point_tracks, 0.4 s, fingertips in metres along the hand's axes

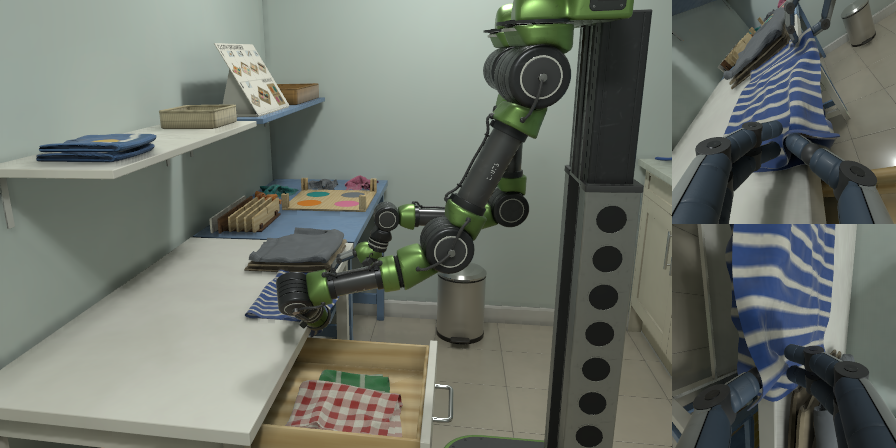R 1 154 1742, -82 54 18, -57 -80 -22, 2, tips 0 -10 145, 12 9 147, -12 9 146. L -72 221 1496, -15 10 98, 75 66 4, 3, tips 0 10 144, 12 -10 146, -12 -10 146. Base. Camera 1451, -3 -96 -28
0: (369.0, 253.6, 1.721)
1: (337.4, 277.9, 1.745)
2: (333.1, 272.1, 1.740)
3 thumb: (0.000, -0.010, 0.145)
4 index: (0.012, 0.009, 0.147)
5 middle: (-0.012, 0.009, 0.146)
10: (311.8, 312.0, 1.378)
11: (310.0, 312.9, 1.497)
12: (303.1, 306.9, 1.496)
13 thumb: (0.000, 0.010, 0.144)
14 index: (0.012, -0.010, 0.146)
15 middle: (-0.012, -0.010, 0.146)
base: (0.000, 0.000, 0.000)

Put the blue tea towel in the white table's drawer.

0: (369.0, 253.6, 1.721)
1: (338.3, 279.2, 1.746)
2: (332.2, 270.7, 1.739)
3 thumb: (0.000, -0.016, 0.145)
4 index: (0.012, 0.015, 0.147)
5 middle: (-0.012, 0.015, 0.147)
10: (311.8, 312.0, 1.378)
11: (311.3, 314.1, 1.497)
12: (301.7, 305.7, 1.495)
13 thumb: (0.000, 0.016, 0.146)
14 index: (0.012, -0.016, 0.146)
15 middle: (-0.012, -0.015, 0.147)
